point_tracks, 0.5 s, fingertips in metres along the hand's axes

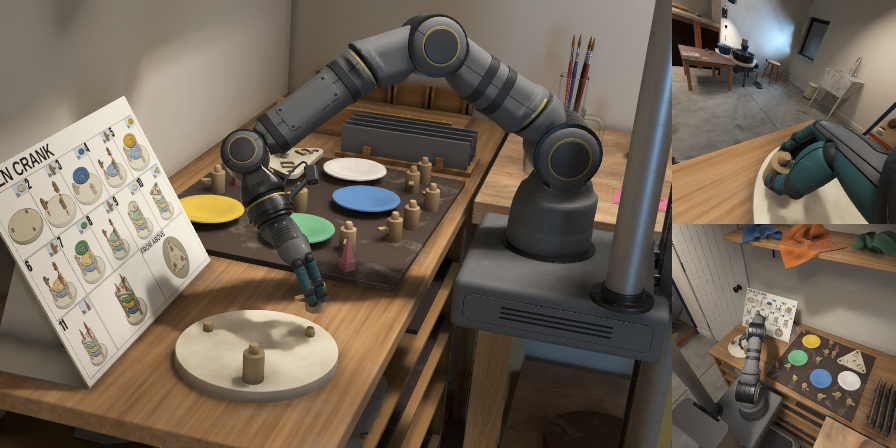R -28 94 1450, 34 83 45, 23 39 -89, 21, tips 13 22 104, 17 55 105, 3 56 105. Base. Camera 1589, 6 -92 -39
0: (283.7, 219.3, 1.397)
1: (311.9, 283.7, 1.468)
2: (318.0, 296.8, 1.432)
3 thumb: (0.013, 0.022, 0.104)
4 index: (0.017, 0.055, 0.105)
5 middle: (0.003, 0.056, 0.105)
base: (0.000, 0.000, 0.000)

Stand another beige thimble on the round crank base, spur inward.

0: (278.9, 224.0, 1.387)
1: (309.1, 292.1, 1.450)
2: (312.0, 300.6, 1.426)
3 thumb: (0.014, 0.038, 0.099)
4 index: (0.017, 0.043, 0.102)
5 middle: (0.003, 0.050, 0.103)
